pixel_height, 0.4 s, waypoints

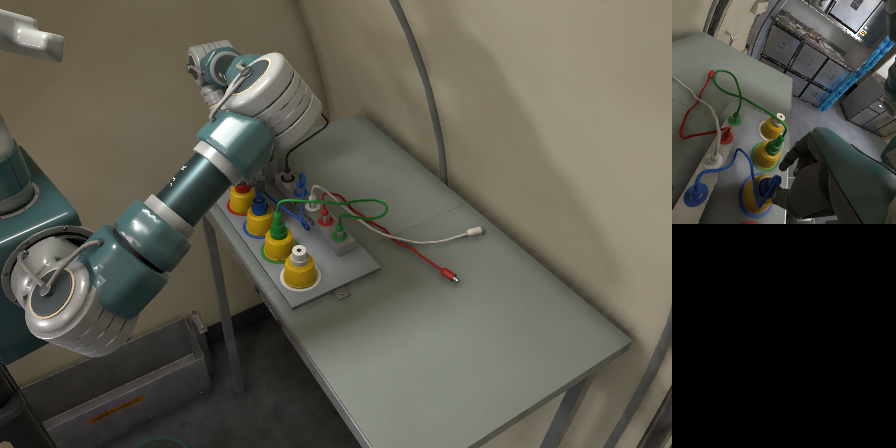R -142 674 856, 12 99 3, 30 0 -96, 10, tips 15 29 124, 15 65 126, 7 43 74, -10 40 66, -21 39 59. Base. Camera 794, 0 67 74, 100 0 0

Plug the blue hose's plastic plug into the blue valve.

R257181119500500500490t500508500i501490500m500500500r500500500l501499499 B500500500
